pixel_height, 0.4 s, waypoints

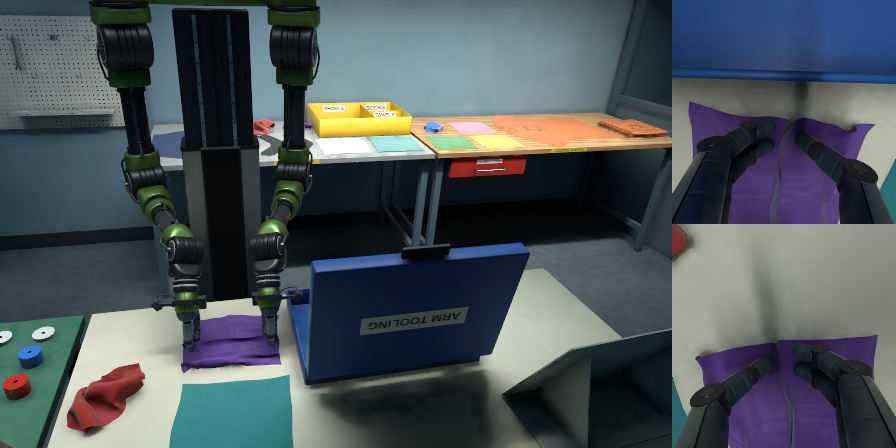R -343 847 1017, 0 100 1, -16 -1 99, 21, tips 0 -21 145, 12 18 146, -12 17 147. L -145 847 1047, 0 100 1, 16 1 -99, 21, tips 0 20 145, 12 -18 146, -12 -17 146. Base. Camera 864, 1 44 90, 100 -3 0

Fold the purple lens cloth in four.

R191340015500500500488t500506500i500494500m500492500 L269334016500500500488t500494500i500506500m500508500 B500500500
